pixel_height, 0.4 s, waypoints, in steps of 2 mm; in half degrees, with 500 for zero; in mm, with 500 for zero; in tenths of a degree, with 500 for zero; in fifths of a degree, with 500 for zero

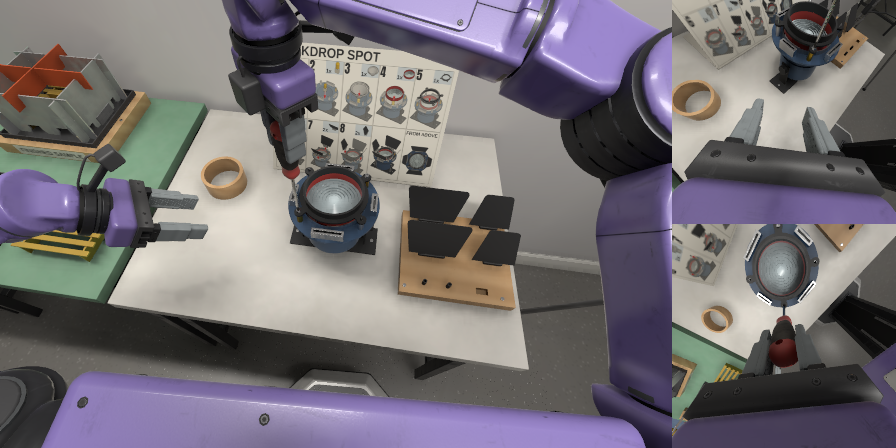R -68 314 320, 0 100 0, 62 0 -78, 32. L -242 452 288, 69 64 34, 45 0 -90, 56. Base. Head 4 59. Camera 1416, 0 86 52, 100 0 0

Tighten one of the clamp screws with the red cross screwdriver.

R286143549500615500490 L193215482500500500500 B500500500
